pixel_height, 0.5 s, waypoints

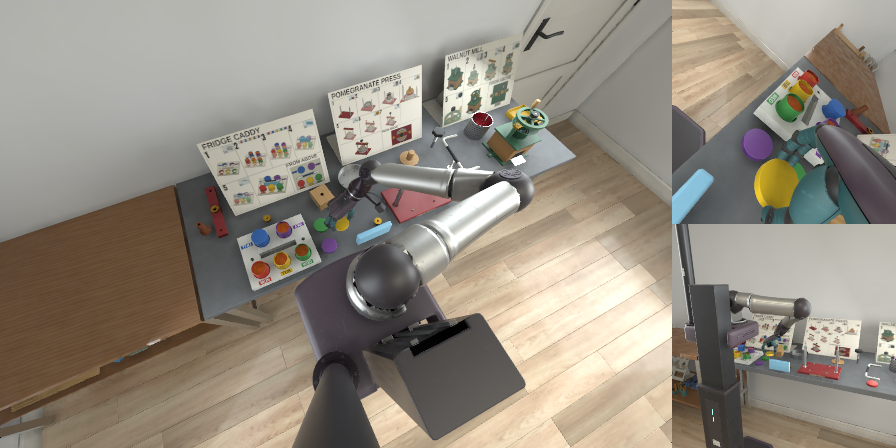R 17 823 397, 0 100 0, -86 0 -50, 52, tips 15 11 124, 24 78 125, 6 79 125, -9 41 57, -21 40 52. Base. Camera 904, 0 90 43, 100 0 0

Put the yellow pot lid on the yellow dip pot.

R314233110499451501485t501524496i499487498m500487497r499503498l500500499 B500500500
